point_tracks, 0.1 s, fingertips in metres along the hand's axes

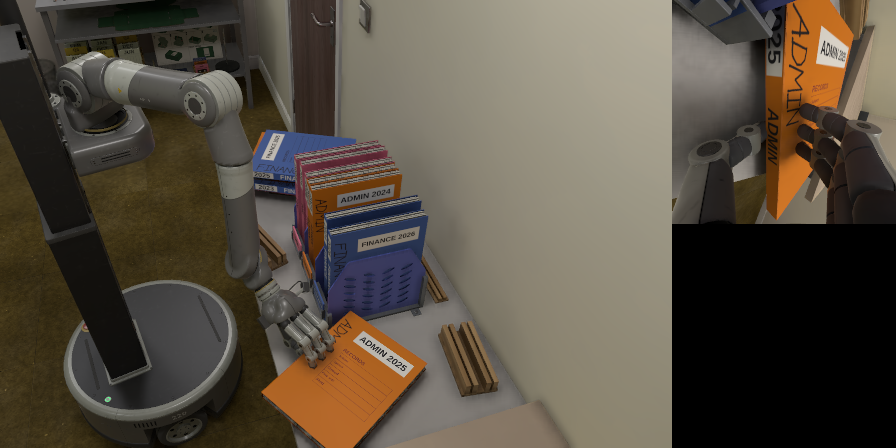R -56 314 1358, 58 81 5, 48 -29 -83, 36, tips 0 -31 176, 30 28 178, 0 29 178, -30 29 178. Base. Camera 1181, 1 -74 -67
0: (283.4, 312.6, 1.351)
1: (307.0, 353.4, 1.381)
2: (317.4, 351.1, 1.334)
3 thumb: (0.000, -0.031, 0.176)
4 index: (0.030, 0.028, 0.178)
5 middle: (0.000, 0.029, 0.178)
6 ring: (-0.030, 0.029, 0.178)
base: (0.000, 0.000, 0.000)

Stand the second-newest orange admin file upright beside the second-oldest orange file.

0: (283.5, 312.1, 1.349)
1: (308.3, 352.7, 1.373)
2: (316.0, 351.2, 1.340)
3 thumb: (0.000, -0.017, 0.172)
4 index: (0.030, 0.022, 0.176)
5 middle: (0.000, 0.021, 0.177)
6 ring: (-0.030, 0.020, 0.176)
